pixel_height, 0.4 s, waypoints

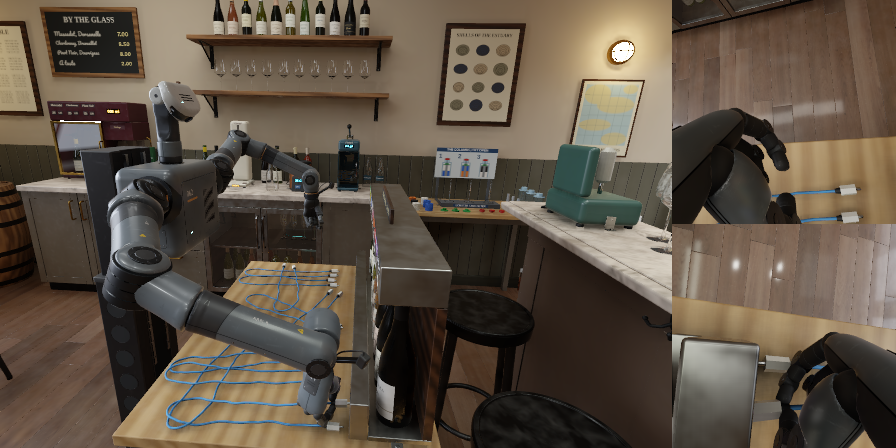R 5 608 646, 33 74 58, -50 66 -56, 0, tips 14 36 107, 24 53 109, 6 45 63, -14 43 56. L -62 452 1474, 32 80 -51, 35 -60 -72, 11, tips 17 -27 107, 26 -65 109, 6 -44 75, -13 -40 67. Base. Camera 636, 1 28 96, 100 -2 0

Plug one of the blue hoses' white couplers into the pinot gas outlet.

R339401031500500499500t505513494i499487492m500500500r500500500 L319228183500500500501t500500500i500500500m500501499r500500500 B500500499
